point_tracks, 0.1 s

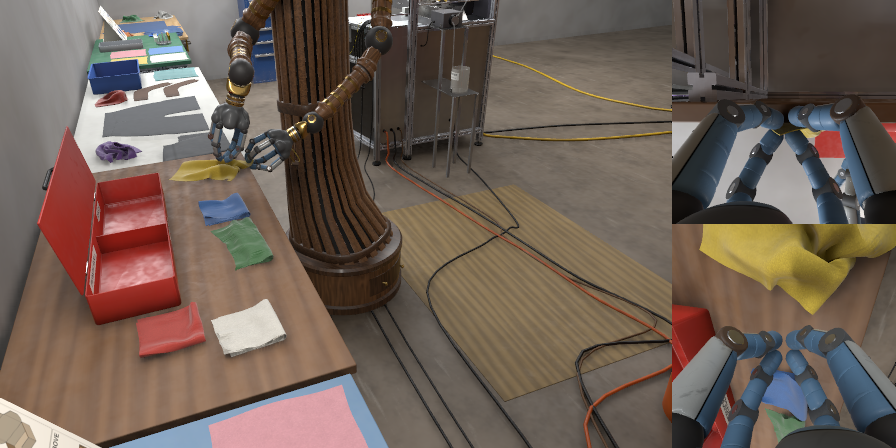R -381 -232 1686, -29 88 38, 87 40 -27, 14, tips 0 -16 179, 17 0 179, 0 17 179, -17 0 179. L -326 -237 1888, -85 53 -5, 53 83 -17, 16, tips 0 21 175, 15 1 173, -1 -15 173, -15 0 173. Base. Camera 1599, -3 -86 -51
0: (229.6, 120.6, 1.640)
1: (218.3, 152.7, 1.691)
2: (226.4, 156.4, 1.681)
3: (0.000, -0.016, 0.179)
4: (0.017, 0.000, 0.179)
5: (0.000, 0.017, 0.179)
6: (-0.017, 0.000, 0.179)
10: (275.9, 143.9, 1.894)
11: (251.3, 164.4, 1.885)
12: (246.5, 156.7, 1.891)
13: (0.000, 0.021, 0.175)
14: (0.015, 0.001, 0.173)
15: (-0.001, -0.015, 0.173)
16: (-0.015, 0.000, 0.173)
base: (0.000, 0.000, 0.000)

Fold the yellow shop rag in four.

0: (229.7, 120.6, 1.640)
1: (218.3, 152.7, 1.691)
2: (226.4, 156.4, 1.681)
10: (276.1, 143.4, 1.893)
11: (252.2, 164.9, 1.883)
12: (246.1, 155.1, 1.891)
13: (0.000, 0.024, 0.179)
14: (0.021, 0.000, 0.179)
15: (0.000, -0.021, 0.179)
16: (-0.021, 0.000, 0.179)
